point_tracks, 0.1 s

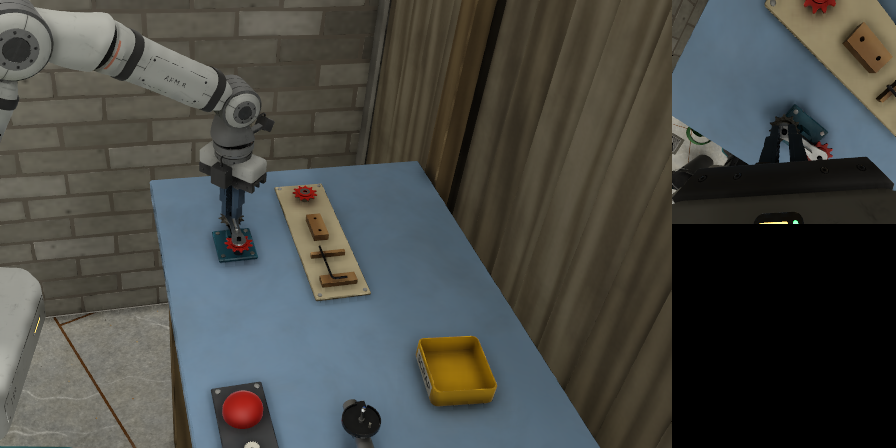R -189 -27 1388, -10 77 62, 87 37 -32, 11. Camera 910, 11 -78 -61
0: (232.3, 153.3, 1.313)
1: (223.7, 205.2, 1.393)
2: (238.0, 211.5, 1.383)

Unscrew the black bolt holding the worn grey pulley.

0: (232.2, 153.3, 1.313)
1: (225.9, 206.1, 1.391)
2: (235.8, 210.5, 1.384)
